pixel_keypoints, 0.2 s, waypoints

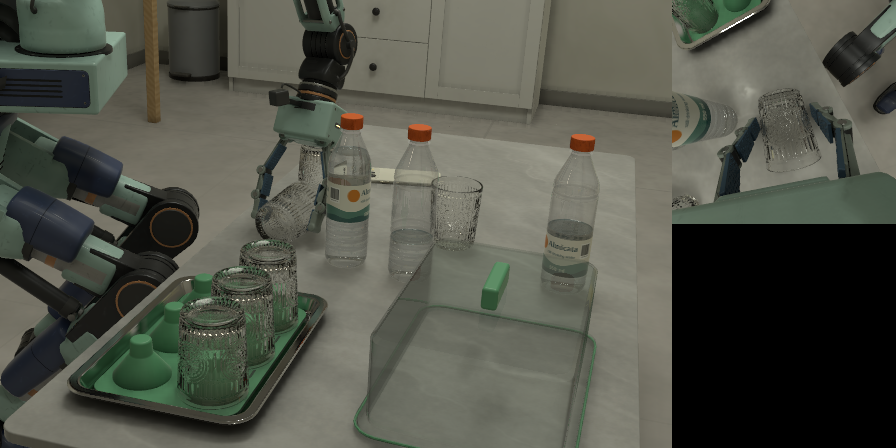R -76 -14 1429, -24 97 -5, -89 -20 42, 88. Base. Camera 1005, 4 -93 -37

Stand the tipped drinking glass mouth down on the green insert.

R458372475478495497421476496 B500500500
